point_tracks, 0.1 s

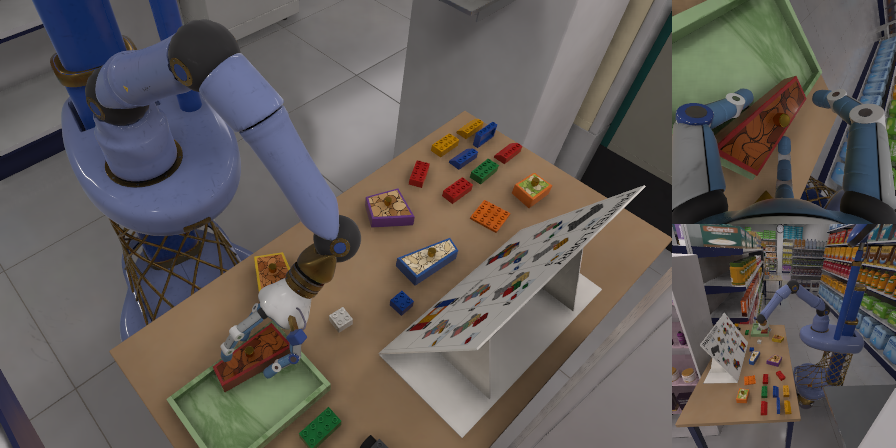R -147 215 874, -59 77 24, -78 -62 3, 76, tips 0 -47 147, 38 22 147, -40 24 147. Base. Camera 873, 0 -62 -78
0: (288.1, 299.0, 0.845)
1: (269.4, 369.3, 0.872)
2: (224.8, 333.5, 0.875)
3: (0.000, -0.047, 0.147)
4: (0.038, 0.022, 0.147)
5: (-0.040, 0.024, 0.147)
base: (0.000, 0.000, 0.000)

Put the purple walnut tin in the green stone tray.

0: (287.9, 297.2, 0.840)
1: (271.5, 369.9, 0.868)
2: (222.0, 330.1, 0.871)
3: (0.000, -0.052, 0.147)
4: (0.045, 0.026, 0.147)
5: (-0.046, 0.027, 0.147)
